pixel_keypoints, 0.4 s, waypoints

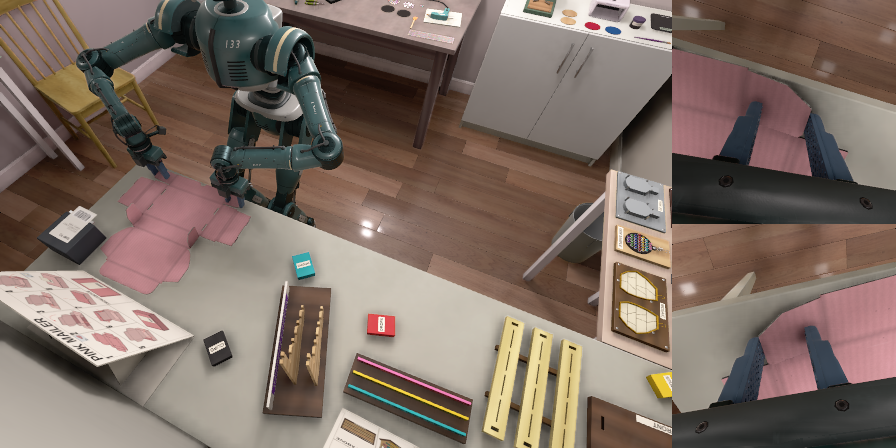R -618 -178 1265, 9 58 81, 91 27 -30, 39. L -338 -76 1200, -8 53 85, 92 36 -14, 41. Base. Camera 976, 1 -56 -83

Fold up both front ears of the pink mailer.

R305376477321415477331418477 L387420479400458483386450480 B500500500
